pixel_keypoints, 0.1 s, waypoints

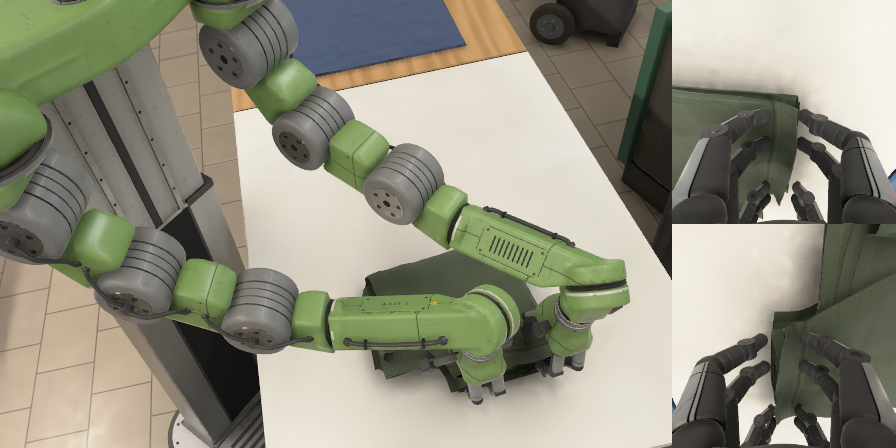R 228 245 1100, 13 47 87, -29 -82 48, 34, tips 18 -25 146, 18 25 146, -18 25 146, -18 -25 147. L 350 209 1112, 0 51 86, 30 82 -49, 29, tips 19 23 146, 18 -22 146, -18 -22 146, -18 22 146. Base. Camera 1064, -13 -65 -75

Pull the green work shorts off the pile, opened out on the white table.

R639681503642740501628690504t500496500i500504500m500505500r500495500 L728642502714705500699659504t500506500i500494500m500493500r500507500 B500500500
